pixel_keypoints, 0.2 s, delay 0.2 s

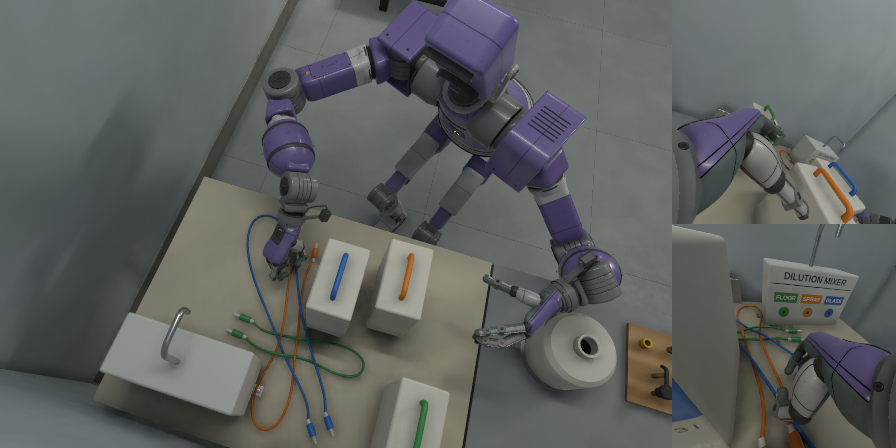R -105 116 1061, 22 65 73, -73 61 -32, 12, tips 17 28 106, 17 66 108, 6 44 74, -10 40 66. L 288 159 841, -94 -15 32, 30 -81 50, 96, tips 15 12 123, 21 -106 124, 4 -106 125, -13 -107 122. Base. Camera 1840, 5 -41 -91

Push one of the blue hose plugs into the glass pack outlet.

R446539530464580524456588527t500500500i500500500m500500501r500500499
